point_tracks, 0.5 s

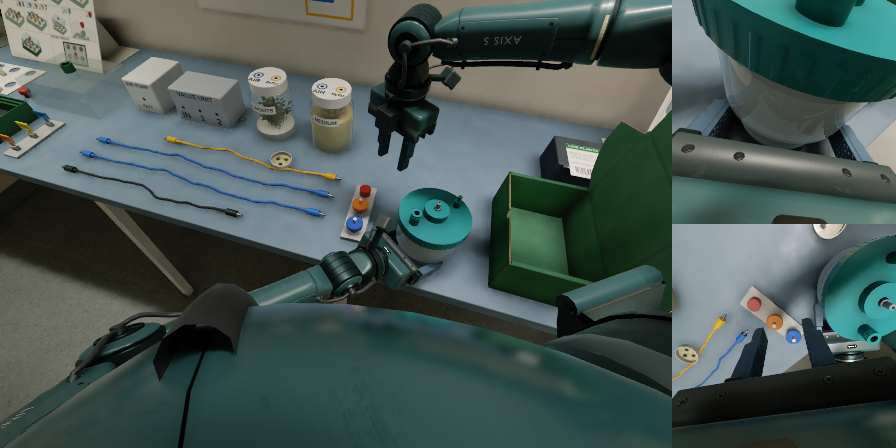R 108 -128 582, 0 60 80, 62 63 -47, 42. L 169 47 640, 78 -18 59, 54 67 -51, 97. Base. Head -18 54. Camera 1414, 0 -59 -80
0: (403.5, 96.1, 0.486)
1: (380.9, 146.8, 0.597)
2: (404.1, 164.0, 0.568)
10: (375.8, 260.0, 0.569)
11: (436.6, 266.6, 0.610)
12: (398.6, 226.7, 0.670)
base: (0.000, 0.000, 0.000)
head: (-0.314, 0.935)

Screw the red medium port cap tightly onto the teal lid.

0: (377.2, 126.9, 0.580)
1: (357.7, 170.6, 0.681)
2: (385.5, 175.7, 0.672)
10: (375.9, 260.0, 0.569)
11: (434.8, 264.7, 0.613)
12: (400.0, 228.2, 0.668)
